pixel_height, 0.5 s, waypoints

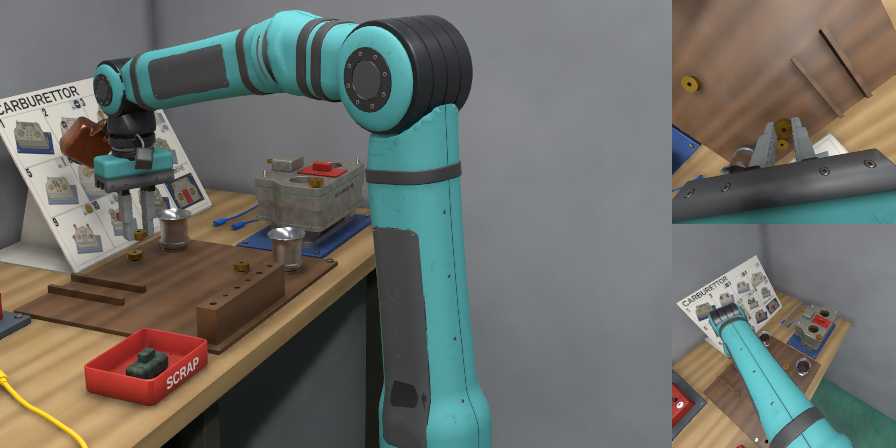R -307 468 1470, 0 100 0, -81 0 -58, 22. Camera 539, 0 30 95, 100 0 0

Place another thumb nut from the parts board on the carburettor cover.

R188158163500390500478
